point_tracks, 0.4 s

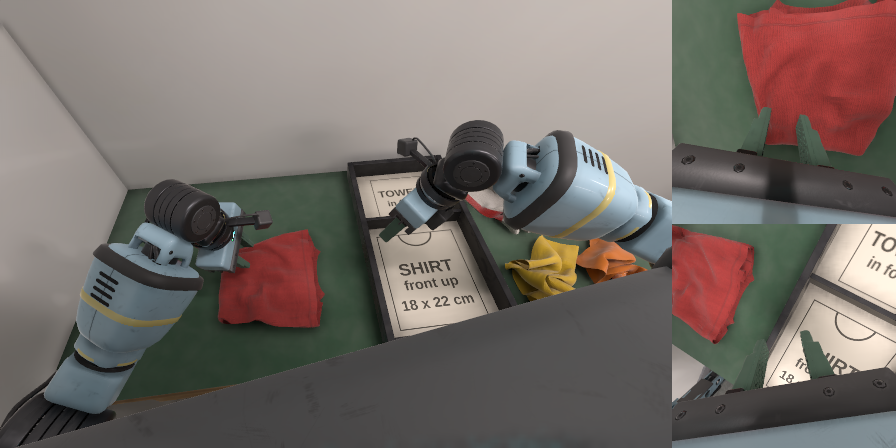R 109 7 574, -34 46 82, 66 -50 56, 40. L -180 59 610, 13 37 92, -6 93 -36, 32. Base. Head -15 52. Camera 1398, 0 -61 -79
0: (432.1, 191.9, 0.476)
1: (384.2, 235.3, 0.557)
2: (402.0, 218.9, 0.591)
10: (214.5, 231.9, 0.499)
11: (241.7, 265.5, 0.600)
12: (246.2, 240.2, 0.619)
base: (0.000, 0.000, 0.000)
head: (-0.263, 0.909)

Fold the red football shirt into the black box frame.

0: (432.1, 192.0, 0.476)
1: (384.3, 235.4, 0.558)
2: (402.1, 219.0, 0.591)
10: (236.1, 254.3, 0.486)
11: (270.4, 286.5, 0.580)
12: (271.3, 262.5, 0.601)
